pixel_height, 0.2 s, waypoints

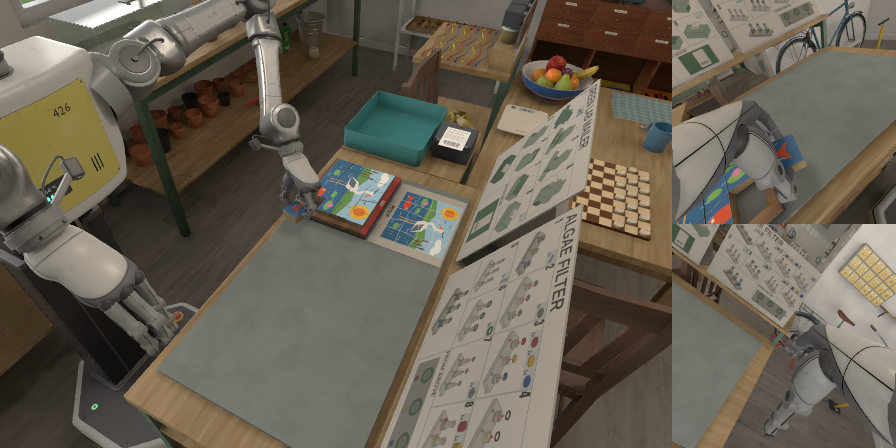R -271 492 322, 0 100 0, 89 0 -46, 104, tips 9 -10 133, 25 112 135, 7 113 135, -11 113 131. L -98 758 808, -18 96 -20, -75 0 67, 28, tips 15 -20 123, 17 -80 124, 7 -48 67, -11 -46 60. Base. Camera 835, 1 70 71, 100 -1 0

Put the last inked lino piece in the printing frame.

R132312343500500500500 L304200076501487499486t501488497i501512496m500500501r500501501 B500499500
